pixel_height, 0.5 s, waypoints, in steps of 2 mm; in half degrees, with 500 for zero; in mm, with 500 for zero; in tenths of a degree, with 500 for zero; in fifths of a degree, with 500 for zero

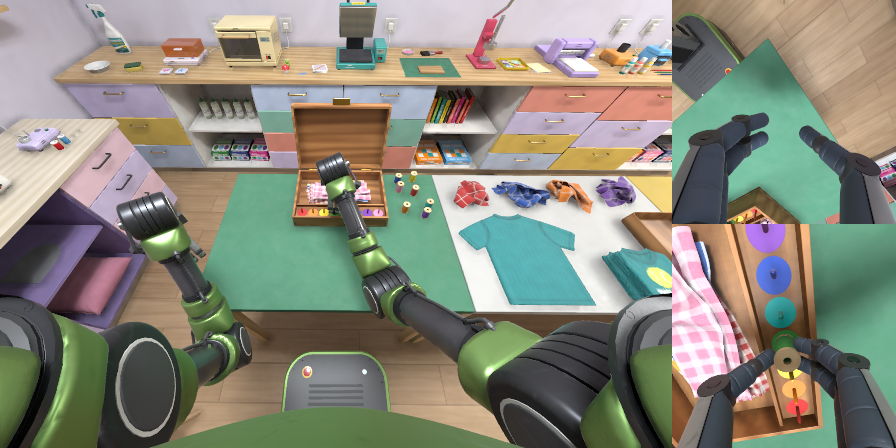R -3 654 537, 0 100 -4, -8 -4 -100, 18, tips 0 -17 145, 12 18 147, -12 18 146. L -402 571 308, 0 100 0, -74 0 67, 33, tips 0 26 145, 12 -25 146, -12 -24 146. Base. Head 0 55. Camera 1533, 0 82 57, 100 0 0

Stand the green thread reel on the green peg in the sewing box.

R334205438500500500518t500491500i500509500m500509500 L191249481500500500501t500500500i500500500m500500500 B500500500 E500500
